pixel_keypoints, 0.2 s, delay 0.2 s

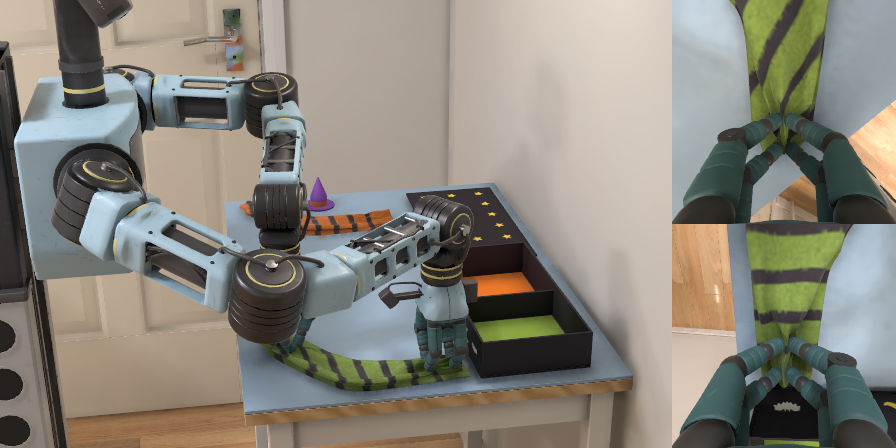R 155 200 1656, 3 92 39, -21 -38 90, 0, tips 18 -5 131, 19 11 131, -19 8 130, -19 -8 130. L -79 176 1729, 3 92 39, -68 30 -66, 0, tips 19 7 132, 19 -8 132, -19 -7 132, -19 9 132. Base. Camera 861, -3 -92 -39

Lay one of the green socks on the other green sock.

R603594501608713493598690508t500480500i500514500m500517501r500484501 L446566501438679496460662506t500518500i500483499m500483499r500516499 B500500500
